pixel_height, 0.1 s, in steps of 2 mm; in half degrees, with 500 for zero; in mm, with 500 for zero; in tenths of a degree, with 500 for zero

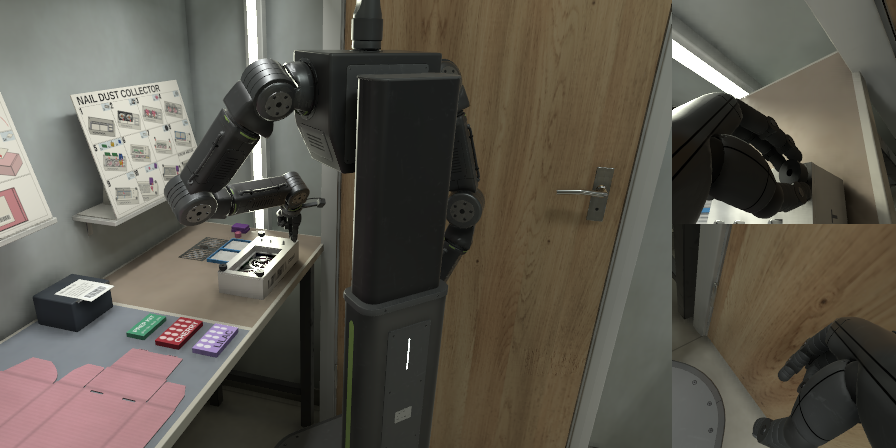R 215 875 1267, -13 97 -22, -7 22 97, 22, tips 12 15 104, 13 64 105, 5 37 62, -9 34 55, -18 33 49. L -113 563 1350, 0 100 0, 20 0 -98, 16, tips 13 -24 105, 20 -52 106, 5 -53 106, -8 -34 56, -18 -33 50. Base. Camera 1400, 1 36 93, 100 -2 0

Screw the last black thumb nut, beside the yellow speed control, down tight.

R401343263t500500500i500500500m500499500r500500500l500500499 L293235418500504500484t500491497i499505498m500505498r500500499l500500499
